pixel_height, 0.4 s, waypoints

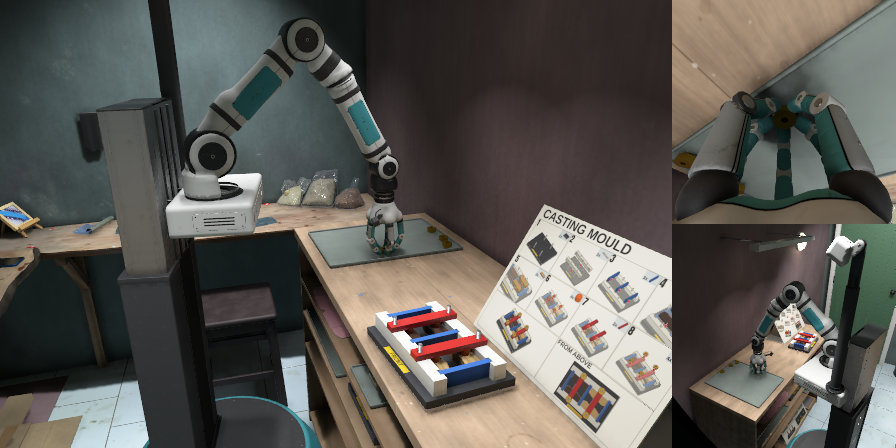R 126 562 1382, 1 100 0, -29 0 96, 25, tips 0 -20 147, 20 -7 147, 12 17 147, -12 16 147, -19 -6 146. Base. Camera 584, -1 33 94, 100 3 0

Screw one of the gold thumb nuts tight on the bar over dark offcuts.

R384243038500500500485t500509496i489504495m493490494r506492495l510503495 B500500500
